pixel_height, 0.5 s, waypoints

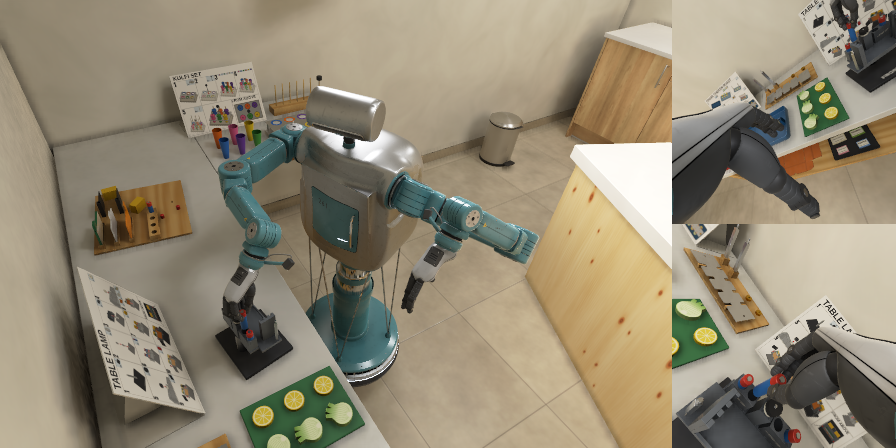R -218 918 697, -2 100 -3, -63 -4 -78, 10, tips 15 32 125, 24 57 126, 7 58 126. L 228 827 701, 0 100 0, 65 0 76, 96, tips 15 12 123, 21 -106 124, 4 -106 125. Base. Camera 1129, 2 66 75, 100 -3 0

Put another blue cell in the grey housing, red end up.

R241314200499500500490t501511497i498495498m500494498 L419291302 B500500500
